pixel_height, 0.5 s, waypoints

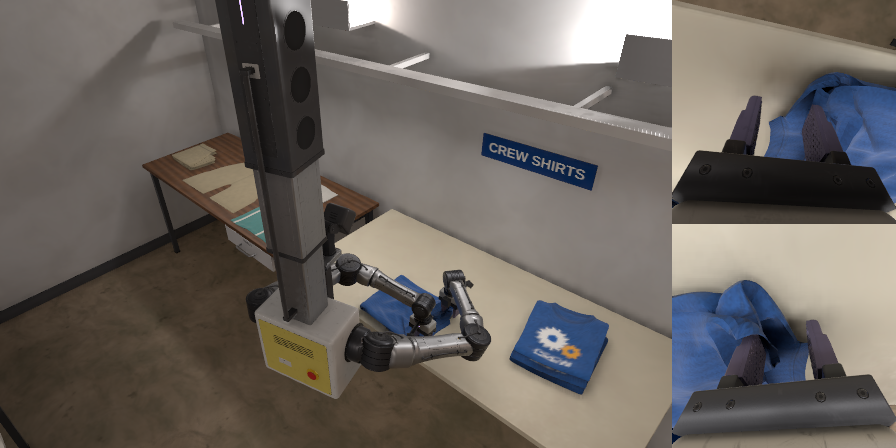R 387 1490 1526, -1 100 1, 69 1 -73, 46. L 245 1489 1382, -1 100 1, -68 -1 73, 46. Base. Camera 1529, -4 55 83, 100 7 0

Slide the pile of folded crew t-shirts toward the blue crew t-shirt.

R453303086499500499500 L420328086499500499500 B500500500
